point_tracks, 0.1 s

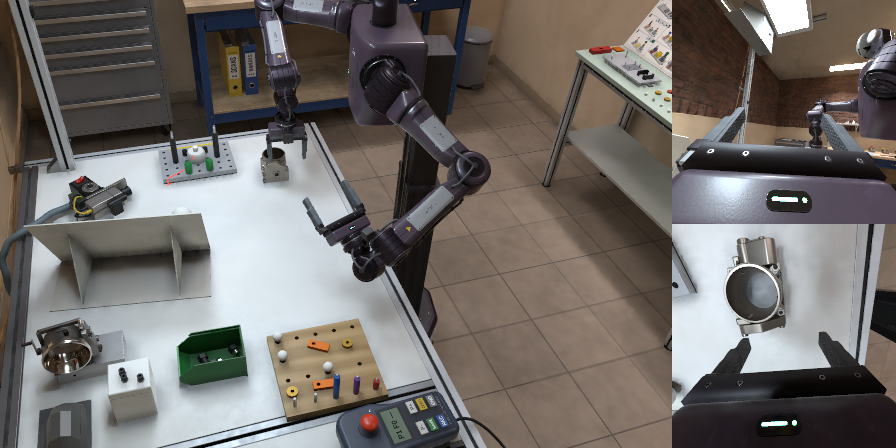R -159 -221 2051, -3 76 65, 98 -11 17, 99. L -23 -75 1562, -50 -86 10, 77 -40 49, 110. Base. Camera 1282, 3 -76 -65
0: (285.4, 123.6, 1.972)
1: (268.1, 156.9, 2.041)
2: (304.2, 153.6, 2.060)
10: (350.0, 234.5, 1.550)
11: (345.6, 183.5, 1.595)
12: (304.7, 202.9, 1.530)
base: (0.000, 0.000, 0.000)

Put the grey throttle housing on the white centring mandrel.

0: (284.3, 122.1, 1.974)
1: (267.1, 155.4, 2.043)
2: (303.1, 152.1, 2.062)
10: (350.0, 234.5, 1.550)
11: (345.7, 183.4, 1.594)
12: (304.8, 202.9, 1.530)
